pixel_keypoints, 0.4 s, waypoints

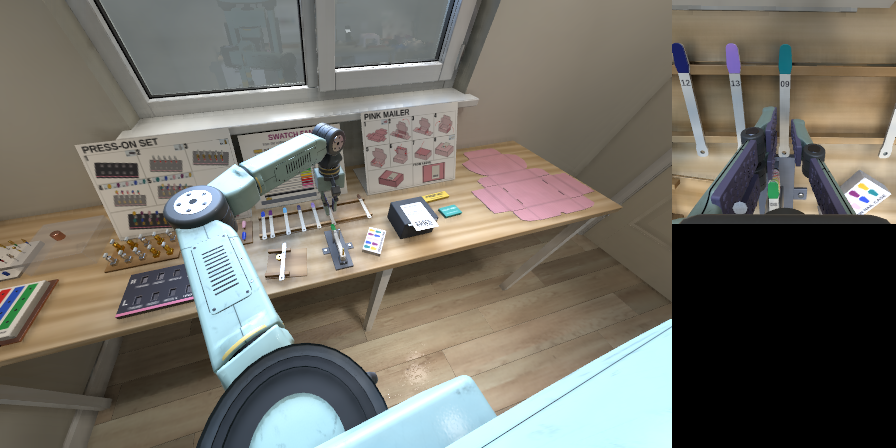R -20 -59 776, 0 68 73, 96 -20 18, 14. Base. Camera 589, 0 -67 -74

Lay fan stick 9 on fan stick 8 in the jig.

R493441524489482522498479522
